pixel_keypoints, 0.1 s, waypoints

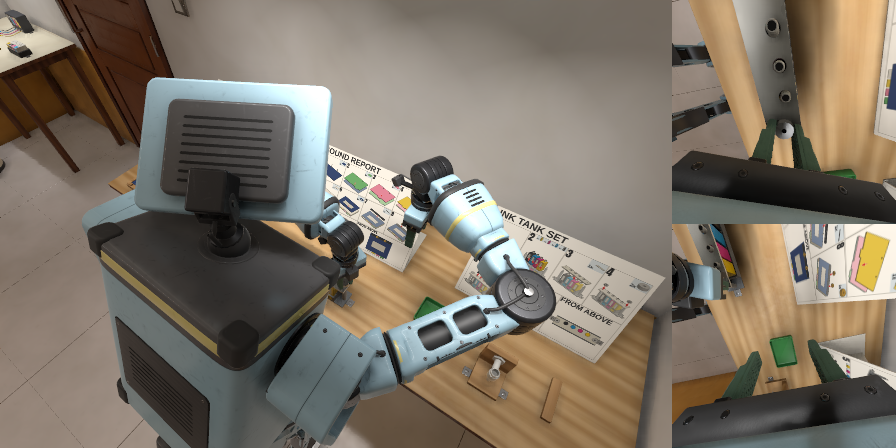R 210 25 942, 1 64 77, 57 -64 52, 65. L 27 172 1059, 1 65 76, 85 -40 33, 23. Base. Camera 1037, -1 -63 -77

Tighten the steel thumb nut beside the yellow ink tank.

R586466501571529500585498500 L508550501513586493502584509 B500501500
